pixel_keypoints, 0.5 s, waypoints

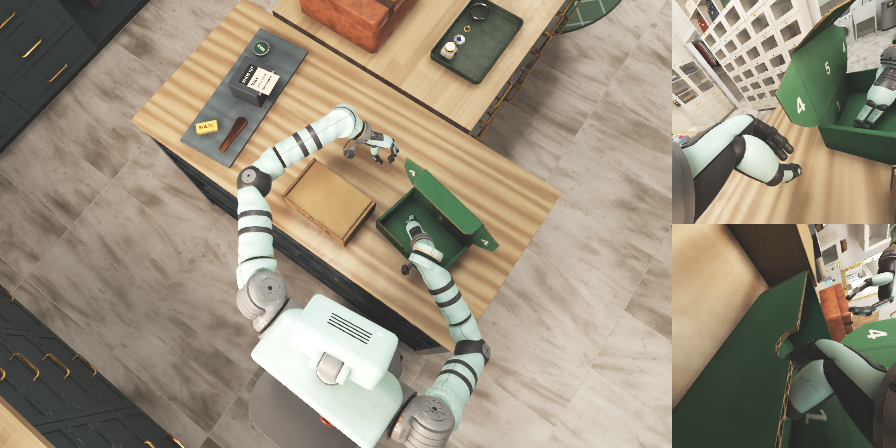R 252 26 1469, 36 9 93, -41 -88 25, 56, tips 13 5 105, 18 73 105, 4 73 105. L 145 -188 1413, 19 55 81, -98 20 9, 15, tips 13 -26 105, 17 -53 105, 4 -53 105. Base. Camera 1444, -4 -28 -96

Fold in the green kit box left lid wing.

R573509507585526508577499506t507506500i501500501m500499500 L562359518560406514575406507t500501500i501500500m500500500 B500500500
